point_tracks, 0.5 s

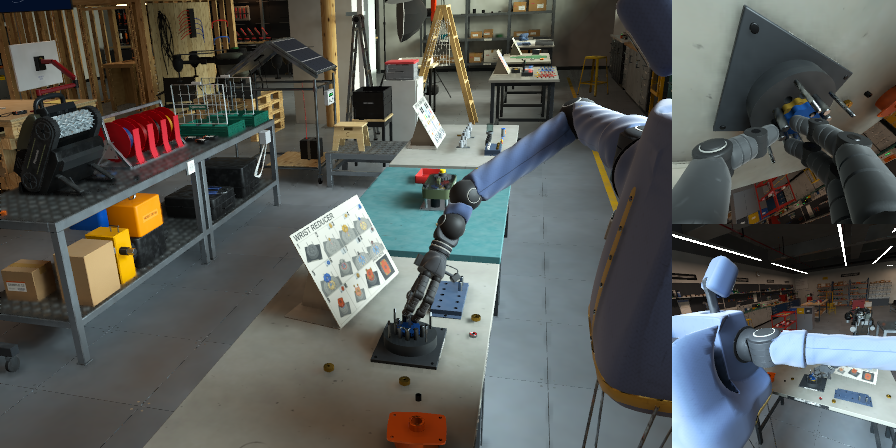R 202 238 1664, -44 88 -15, 15 -9 -98, 9, tips 0 -18 177, 15 16 179, -15 11 176. Base. Camera 871, -5 -94 -33
0: (428.5, 271.4, 1.682)
1: (408.4, 311.0, 1.679)
2: (411.3, 311.6, 1.650)
3: (0.000, -0.018, 0.177)
4: (0.015, 0.016, 0.179)
5: (-0.015, 0.011, 0.176)
base: (0.000, 0.000, 0.000)

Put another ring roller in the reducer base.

0: (428.5, 268.8, 1.679)
1: (408.2, 308.5, 1.677)
2: (411.4, 309.1, 1.646)
4: (0.015, 0.017, 0.179)
5: (-0.015, 0.016, 0.178)
